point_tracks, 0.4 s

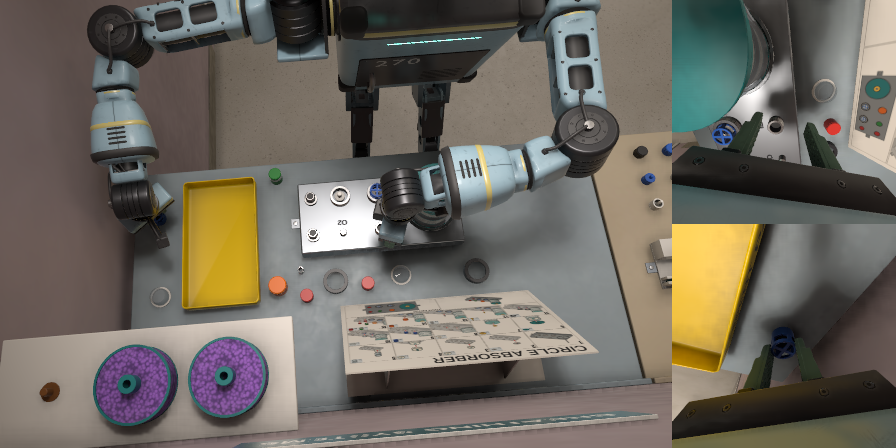R -422 -22 1174, -16 12 98, -71 67 -20, 31. L 123 10 1079, 3 31 95, -27 92 -29, 58. Base. Camera 1133, -2 -31 -95
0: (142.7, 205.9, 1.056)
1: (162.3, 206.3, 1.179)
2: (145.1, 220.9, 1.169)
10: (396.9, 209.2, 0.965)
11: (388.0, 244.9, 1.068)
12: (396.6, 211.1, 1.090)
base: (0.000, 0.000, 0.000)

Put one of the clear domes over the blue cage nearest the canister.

0: (142.9, 205.9, 1.057)
1: (161.1, 207.5, 1.179)
2: (146.5, 219.9, 1.171)
10: (406.7, 247.5, 0.972)
11: (396.6, 280.4, 1.074)
12: (405.5, 244.0, 1.098)
